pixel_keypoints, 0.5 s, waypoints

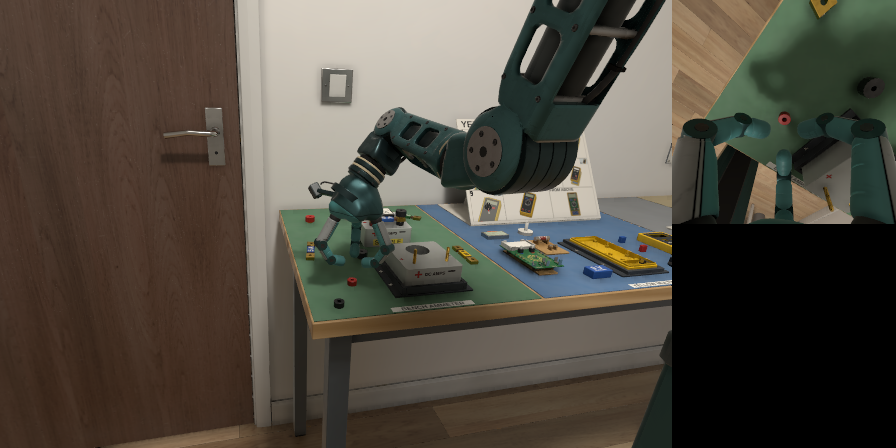R 32 71 709, -4 94 34, 91 -11 40, 35, tips 0 -26 137, 22 13 136, -22 13 136. Base. Camera 352, 3 -94 -34

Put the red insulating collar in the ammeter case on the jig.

R519499525502593525527586524t500501500i500500500m500500500
